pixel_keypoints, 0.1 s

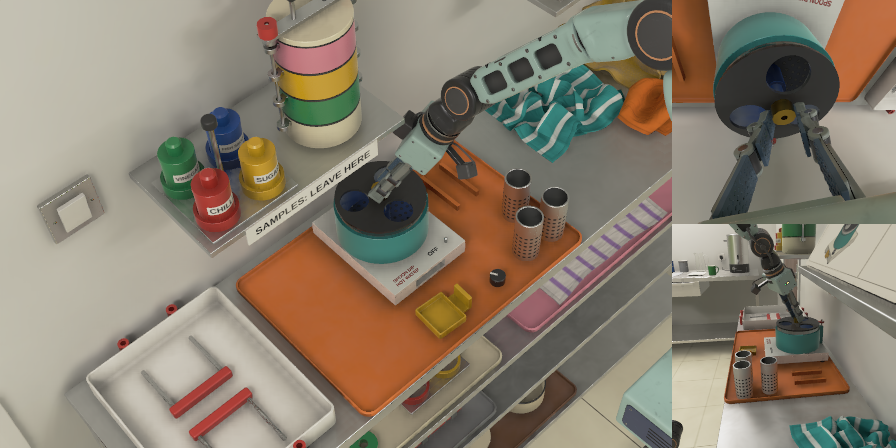R 83 -69 1716, -42 45 79, -41 68 -61, 29. Base. Camera 1474, -7 -62 -78

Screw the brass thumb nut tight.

R581386502553423503542458498 B500500500
